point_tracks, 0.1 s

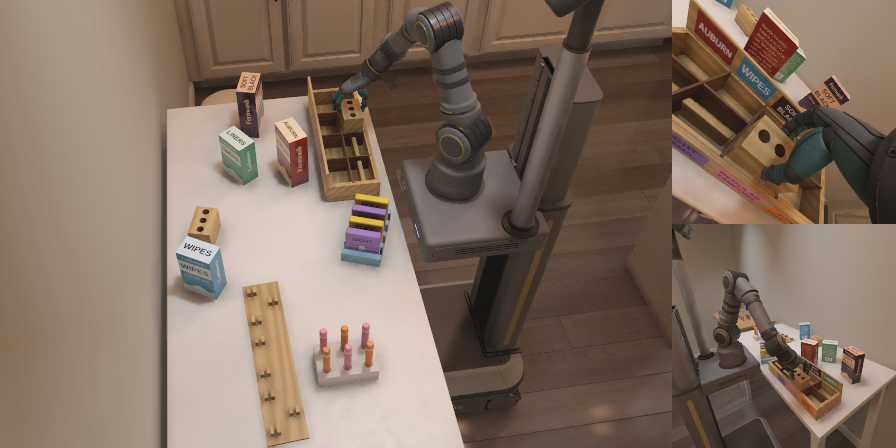R 41 -317 1942, -3 67 74, -99 7 -10, 49, tips 11 8 104, 18 69 105, 4 70 105. Base. Camera 1373, 1 -65 -76
0: (352.1, 72.0, 1.853)
1: (362.3, 107.6, 1.945)
2: (337.6, 108.8, 1.938)
3: (0.011, 0.008, 0.104)
4: (0.018, 0.069, 0.105)
5: (0.004, 0.070, 0.105)
base: (0.000, 0.000, 0.000)

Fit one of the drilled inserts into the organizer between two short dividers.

0: (350.1, 75.0, 1.855)
1: (358.8, 109.6, 1.948)
2: (339.5, 111.0, 1.943)
3: (0.015, 0.045, 0.094)
4: (0.017, 0.044, 0.099)
5: (0.003, 0.056, 0.102)
